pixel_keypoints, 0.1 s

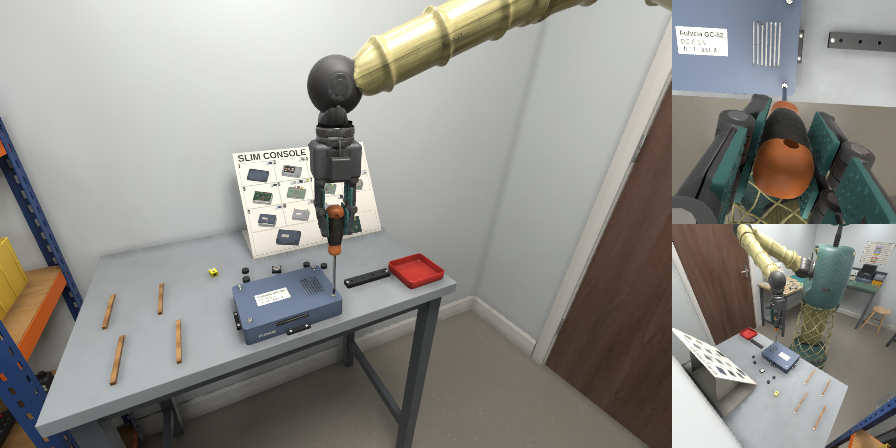R -2 -5 576, -1 90 44, 98 -8 19, 31. Base. Camera 472, 1 -90 -44

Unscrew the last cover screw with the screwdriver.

R497403502486495520508499487 B500500500
